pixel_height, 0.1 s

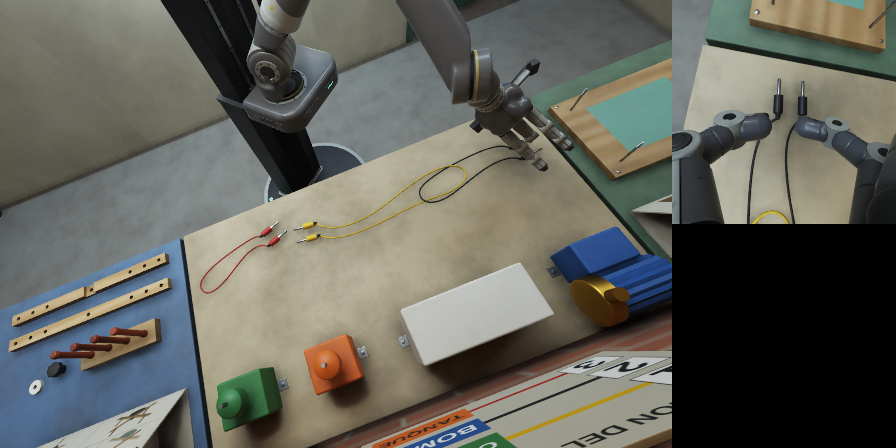R 349 658 519, 61 77 16, 41 -13 -90, 21, tips 0 -24 158, 30 122 159, 0 21 160, -30 122 159. Base. Camera 761, -15 91 39, 99 16 0

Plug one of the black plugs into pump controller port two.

R514131083500500500501t500500500i500504496m500500500r500504496
